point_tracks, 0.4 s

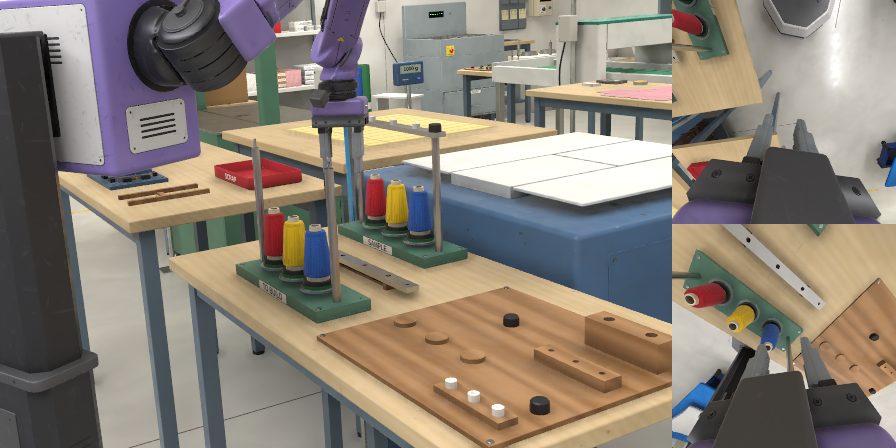R 13 -106 1596, 6 97 24, 98 0 -22, 46. L -462 -244 1755, 6 97 25, -99 9 -12, 32. Base. Camera 534, -6 -97 -25
0: (338.3, 98.4, 1.568)
1: (324.2, 165.0, 1.604)
2: (359.9, 164.4, 1.589)
10: (96.0, 39.8, 1.724)
11: (90.6, 102.0, 1.751)
12: (116.9, 100.0, 1.758)
base: (0.000, 0.000, 0.000)

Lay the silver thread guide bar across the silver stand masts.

0: (350.1, 141.0, 1.661)
1: (336.8, 204.5, 1.685)
2: (370.8, 201.2, 1.694)
10: (95.9, 39.9, 1.725)
11: (90.3, 102.1, 1.752)
12: (116.6, 100.2, 1.758)
